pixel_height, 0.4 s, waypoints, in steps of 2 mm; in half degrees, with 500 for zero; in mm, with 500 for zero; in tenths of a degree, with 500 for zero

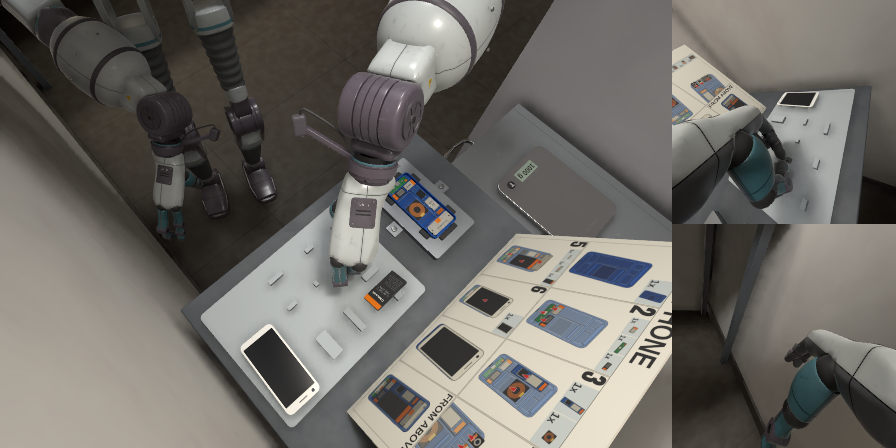R -323 908 402, 1 100 0, -22 0 -98, 119, tips 21 -14 152, 30 130 154, 6 130 155. L 38 608 193, -7 100 1, 0 -1 100, 0, tips 24 -46 133, 27 -71 135, 9 -55 79. Base. Camera 1482, 5 93 38, 100 -5 0

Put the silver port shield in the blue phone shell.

R187208286500500500500t500500500i500500500m500500500 L354235437500561502500t501495498i501505498m500500500 B500500500
